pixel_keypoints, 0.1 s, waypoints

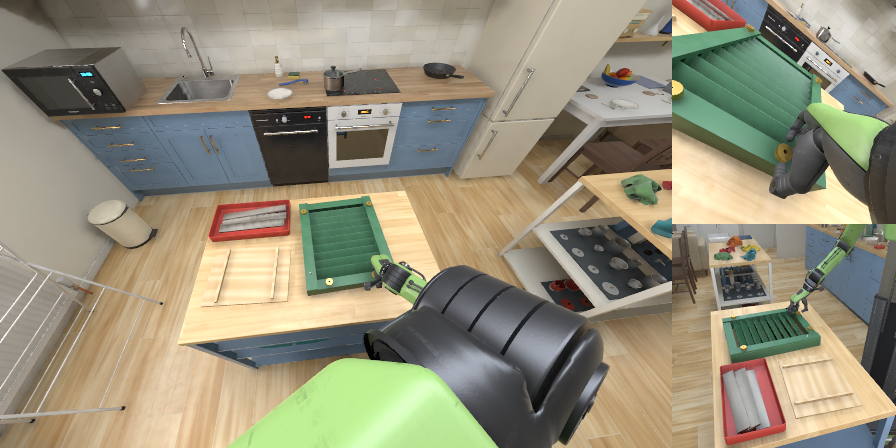R 145 190 827, 0 62 79, -10 -78 61, 23, tips 17 21 106, 17 73 108, 6 43 75, -10 40 66. Base. Head -35 52. Camera 818, 0 -62 -79

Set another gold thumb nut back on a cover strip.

R543553509538582512537570504t500502500i500498500m500500500r500500500 B500500500 E500500
